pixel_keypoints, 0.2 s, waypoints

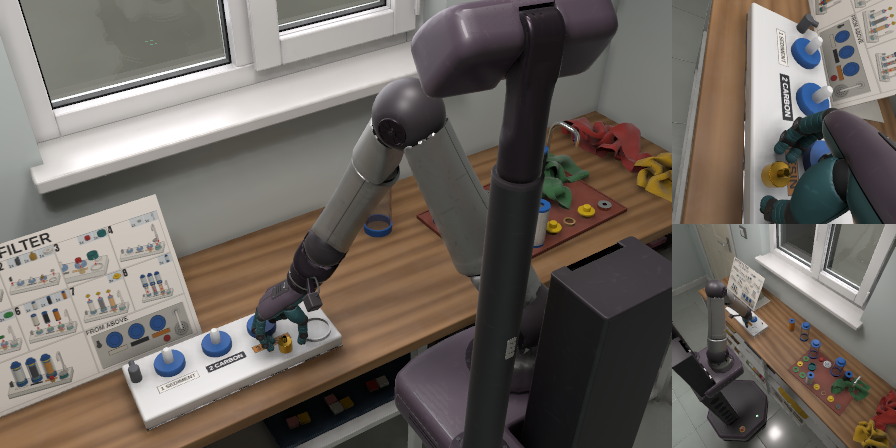R -96 221 1375, 16 79 60, -99 12 10, 44, tips 16 18 124, 24 77 125, 6 76 125, -10 42 59, -22 41 54. Base. Camera 1868, -4 -79 -61

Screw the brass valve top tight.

R442603498463662510434682488t500500500i499500500m500500500r500499505l501498503 B500500500
